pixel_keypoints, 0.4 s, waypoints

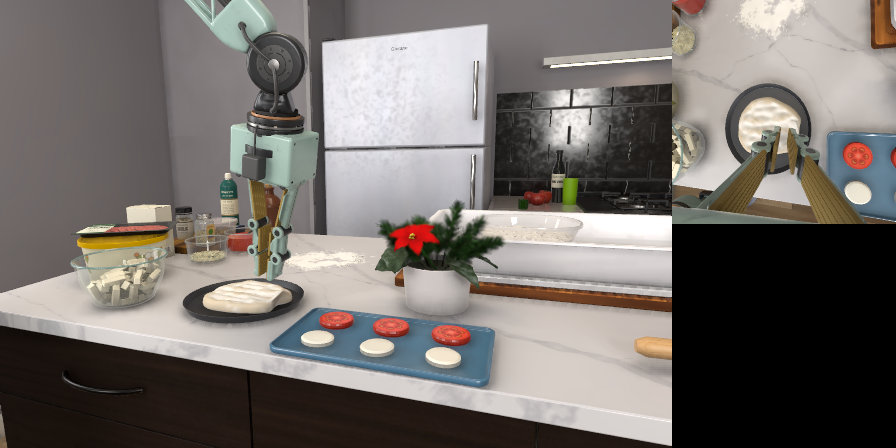R -120 70 806, -10 92 38, 86 27 -43, 15. Base. Camera 286, -2 -99 -17

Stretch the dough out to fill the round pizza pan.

R428455536425553507439557503 B500500500
